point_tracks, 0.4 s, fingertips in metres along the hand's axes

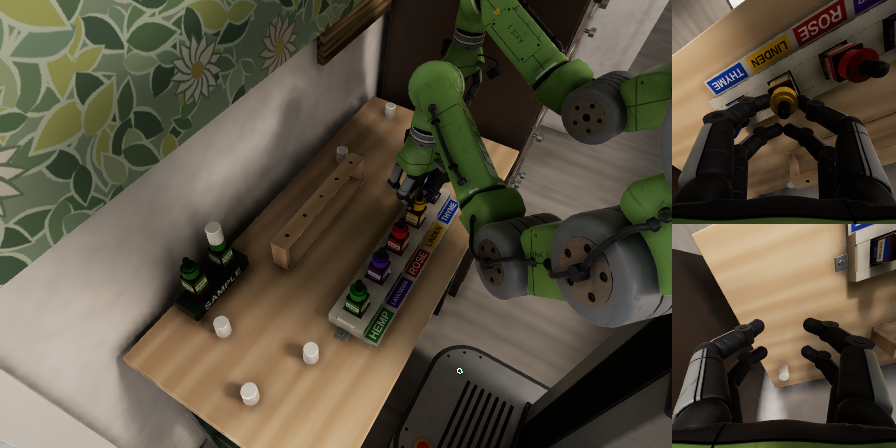R 260 -268 1020, -2 63 78, -75 51 -43, 43, tips 18 -29 146, 18 30 146, -18 29 146, -18 -29 147. L 156 -58 914, -2 63 78, -87 37 -32, 23, tips 18 19 147, 18 -20 146, -18 -8 143, -18 7 143. Base. Camera 763, 2 -62 -78
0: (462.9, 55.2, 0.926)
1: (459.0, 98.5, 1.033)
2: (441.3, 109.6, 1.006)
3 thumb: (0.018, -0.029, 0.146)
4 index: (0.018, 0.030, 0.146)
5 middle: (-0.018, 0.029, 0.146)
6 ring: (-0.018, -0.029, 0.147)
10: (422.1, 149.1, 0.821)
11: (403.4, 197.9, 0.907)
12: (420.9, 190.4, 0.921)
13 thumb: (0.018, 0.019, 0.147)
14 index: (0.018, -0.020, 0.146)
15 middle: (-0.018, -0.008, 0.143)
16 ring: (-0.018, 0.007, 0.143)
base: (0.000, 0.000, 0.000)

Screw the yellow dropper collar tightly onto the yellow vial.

0: (462.9, 55.3, 0.926)
1: (459.0, 98.5, 1.033)
2: (441.3, 109.6, 1.006)
3 thumb: (0.018, -0.030, 0.146)
5 middle: (-0.018, 0.028, 0.146)
6 ring: (-0.018, -0.029, 0.146)
10: (430.5, 149.4, 0.822)
11: (413.0, 192.1, 0.918)
12: (426.6, 196.6, 0.911)
13 thumb: (0.018, 0.013, 0.145)
14 index: (0.018, -0.012, 0.144)
15 middle: (-0.018, -0.010, 0.144)
16 ring: (-0.018, 0.010, 0.144)
